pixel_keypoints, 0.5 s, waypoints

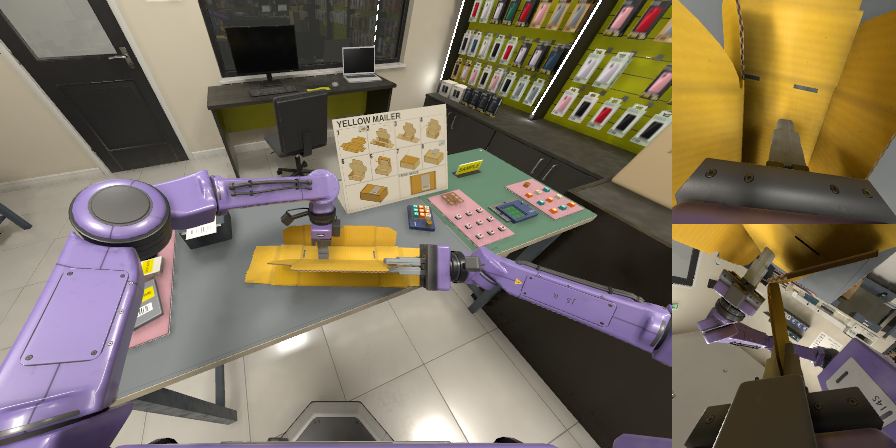R 118 91 493, -100 -2 1, -3 100 -6, 6. L -35 88 636, 0 82 57, 3 -57 82, 0. Base. Head 0 46. Camera 532, 0 -70 -72

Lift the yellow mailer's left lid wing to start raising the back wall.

R616593415556583413555597423 L485496512487545508486552508 B500500500
